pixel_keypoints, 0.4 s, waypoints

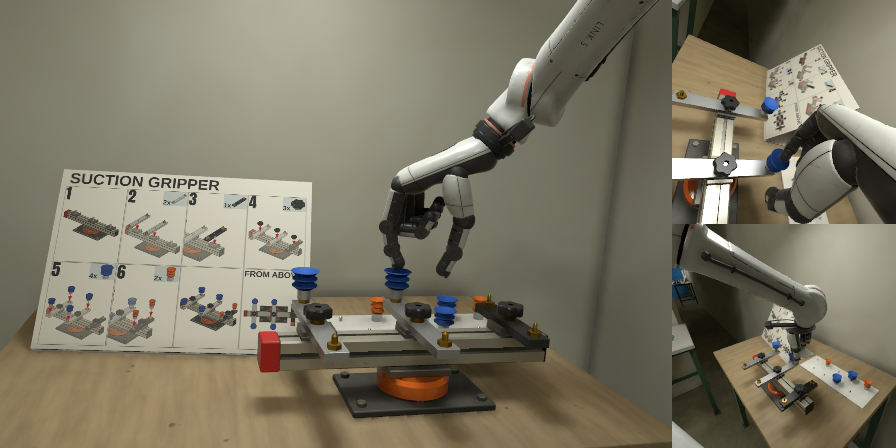R 125 54 885, -9 98 17, -95 -14 28, 27, tips 21 32 176, 21 99 178, 9 62 105, -14 57 94, -31 55 84. Base. Camera 363, 6 -99 -16

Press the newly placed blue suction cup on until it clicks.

R592423505604546502567540505t500497500i499510501m500501500r500500499l500500500 B500500500
